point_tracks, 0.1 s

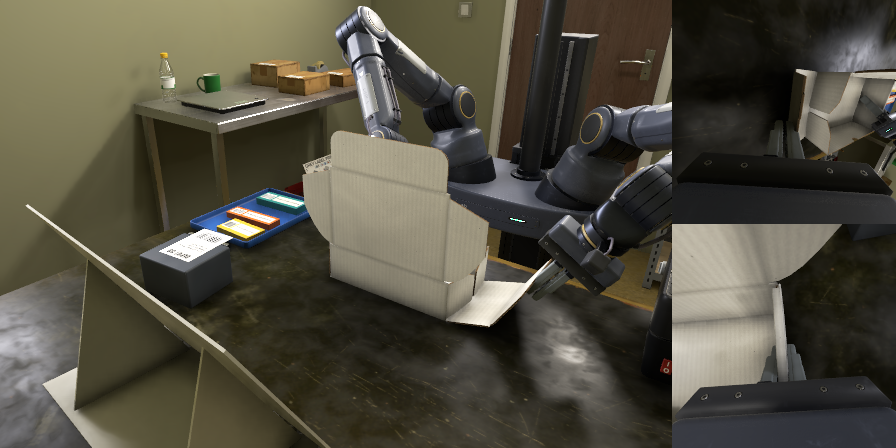R 33 58 1042, -31 95 0, -79 -26 55, 9. L 323 105 835, -43 62 65, -67 -71 23, 3. Base. Camera 515, -1 -91 -42
0: (370.2, 195.0, 1.043)
1: (357.6, 254.1, 1.034)
2: (345.8, 249.9, 1.050)
10: (592.6, 243.9, 0.757)
11: (530.6, 283.2, 0.838)
12: (541.7, 293.9, 0.833)
base: (0.000, 0.000, 0.000)

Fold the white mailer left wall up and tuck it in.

0: (370.2, 198.4, 1.045)
1: (356.3, 257.0, 1.036)
2: (346.0, 253.3, 1.050)
10: (582.0, 235.5, 0.761)
11: (511.3, 264.4, 0.848)
12: (539.6, 293.5, 0.834)
